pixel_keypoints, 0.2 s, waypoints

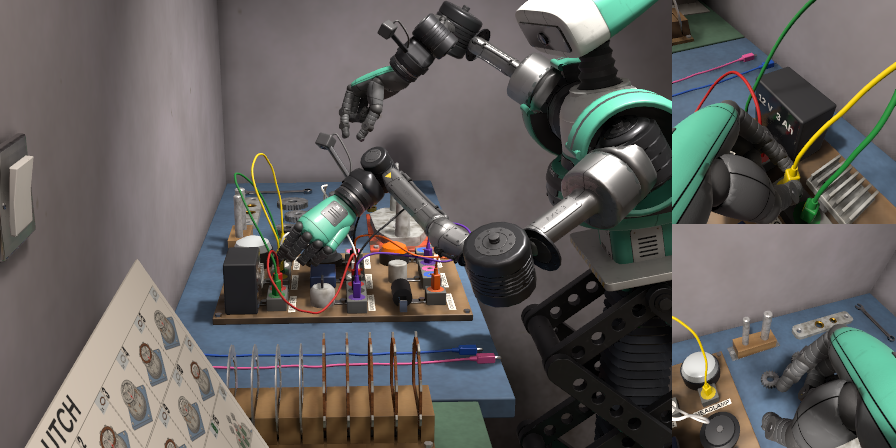R 32 -165 1753, -29 96 -2, -70 -20 68, 11, tips 15 28 124, 15 65 125, 7 43 74, -10 40 66, -21 39 59. L -90 55 1629, -62 66 43, 34 -28 90, 1, tips 15 -36 124, 16 -59 125, 7 -45 65, -10 -42 58, -21 -41 53. Base. Camera 591, -2 -96 -29

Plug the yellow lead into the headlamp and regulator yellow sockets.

R536268500522364501512360499t500500500i500500499m500501500r500500500l500500499 L489483501447551500444555503t501494498i500507498m500500500r500500500l500500500 B500500500
